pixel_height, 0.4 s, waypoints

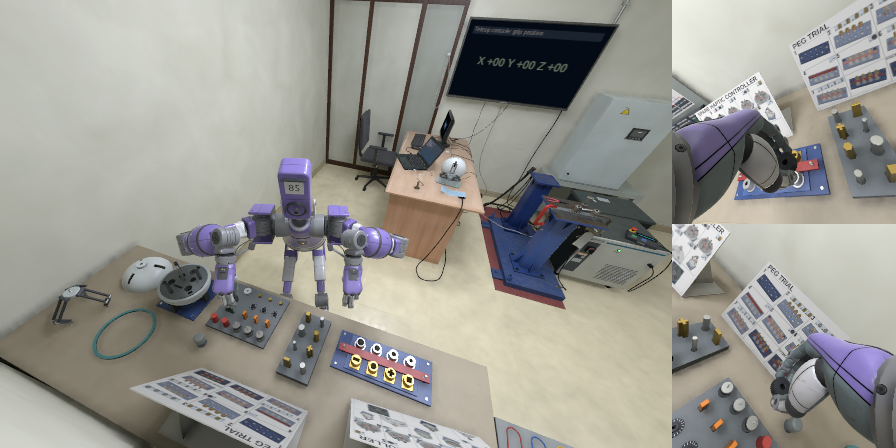R -319 758 493, 0 100 0, 3 0 -100, 22, tips 16 27 124, 24 64 125, 6 64 125, -10 43 56. L 81 757 506, 0 100 0, -3 0 100, 22, tips 15 -29 124, 24 -66 125, 6 -65 125, -10 -42 56. Base. Camera 1000, 3 63 78, 100 -6 0

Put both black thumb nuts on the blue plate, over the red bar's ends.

R232297243500500500485t502520494i498490497m500491497r500500500 L346298243500500500485t501481495i498511497m500509497r500500500 B510568475
